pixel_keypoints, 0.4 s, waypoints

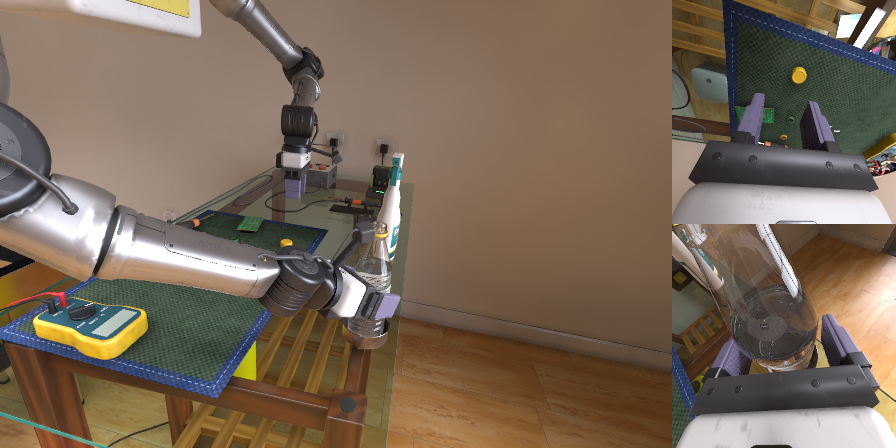R 58 114 592, 70 21 68, 60 35 -72, 84. L -105 -86 897, -8 92 38, -13 37 -92, 46. Base. Camera 421, 8 -92 -38

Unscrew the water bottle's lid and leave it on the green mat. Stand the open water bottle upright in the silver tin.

R444595412 L460379499 B500500500
